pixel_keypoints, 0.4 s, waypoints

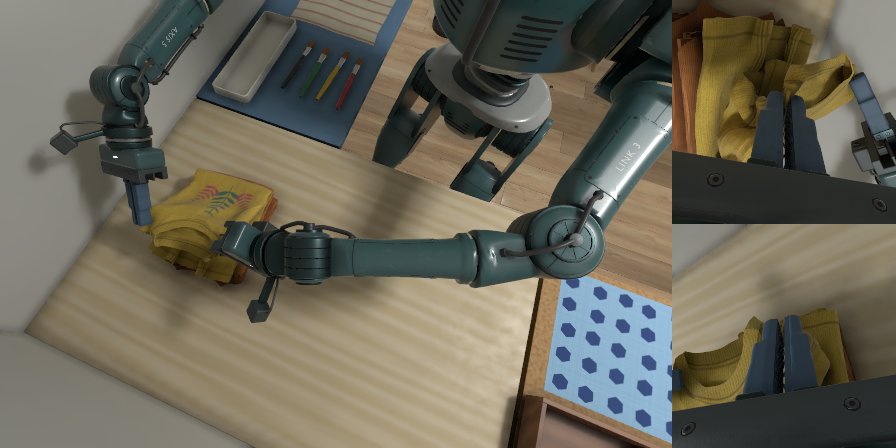R -335 -11 584, -5 93 35, -85 -22 48, 4. L -194 42 574, -76 0 65, -56 -48 -67, 4. Base. Camera 684, 1 -38 -93

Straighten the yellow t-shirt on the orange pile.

R298404535314507529306502533 L430558535382545531390552525 B500500500
